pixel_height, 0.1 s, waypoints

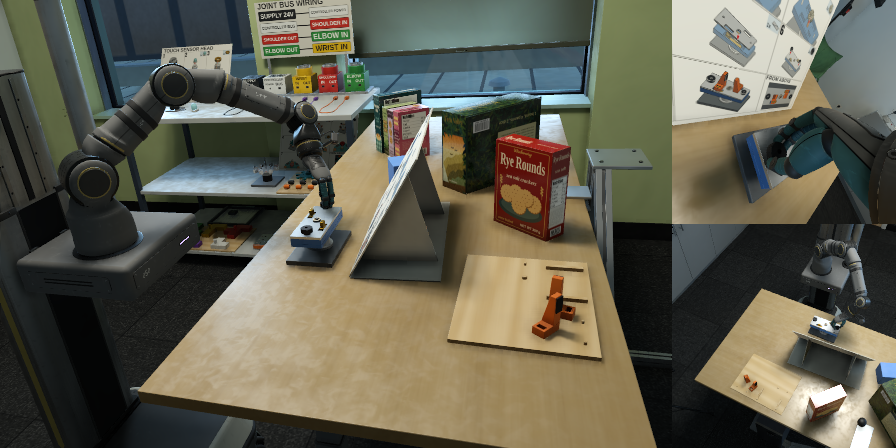R -70 491 1214, 1 100 1, 28 1 -96, 18, tips 12 22 104, 20 53 105, 5 54 106. Base. Camera 586, -4 41 91, 100 9 0

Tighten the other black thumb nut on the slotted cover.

R324201094499524501486t502514496i499493497m500493497 B500500500
